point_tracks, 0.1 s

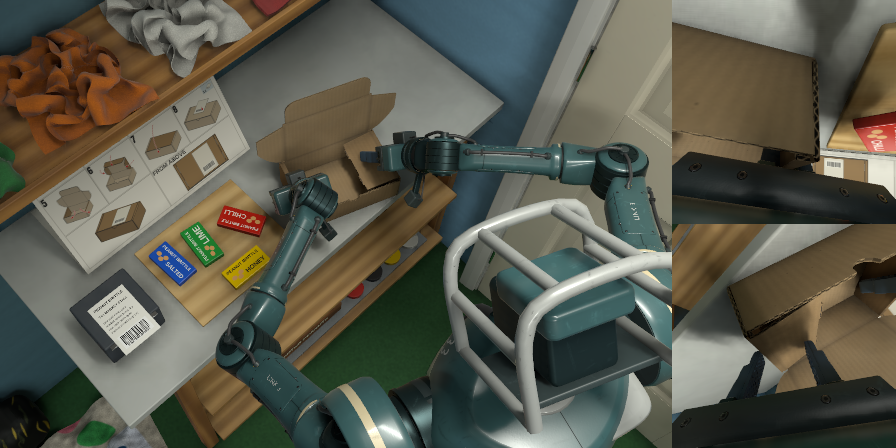R 87 -142 1544, -51 -10 85, -85 18 -49, 55. L -93 -70 1549, -28 -13 95, -91 35 -23, 9. Base. Camera 1360, 3 -47 -88
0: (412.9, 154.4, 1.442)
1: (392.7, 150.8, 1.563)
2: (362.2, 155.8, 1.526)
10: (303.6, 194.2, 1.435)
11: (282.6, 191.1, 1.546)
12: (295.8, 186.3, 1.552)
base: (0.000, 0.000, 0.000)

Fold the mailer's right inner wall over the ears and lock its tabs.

0: (407.0, 155.8, 1.448)
1: (390.6, 150.2, 1.568)
2: (361.8, 157.0, 1.541)
10: (303.4, 194.7, 1.435)
11: (283.5, 190.7, 1.546)
12: (294.5, 186.7, 1.551)
